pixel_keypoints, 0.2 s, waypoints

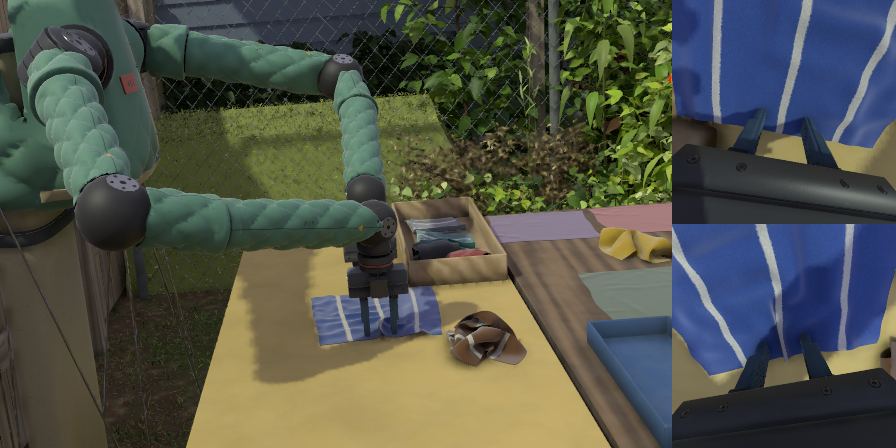R 85 199 1736, 8 96 27, 100 -8 1, 40. L 79 141 1944, 8 96 27, -100 9 -2, 46. Base. Camera 679, -8 -96 -27

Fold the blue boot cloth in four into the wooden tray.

R539567500528657500559653500 L532518500 B500500500
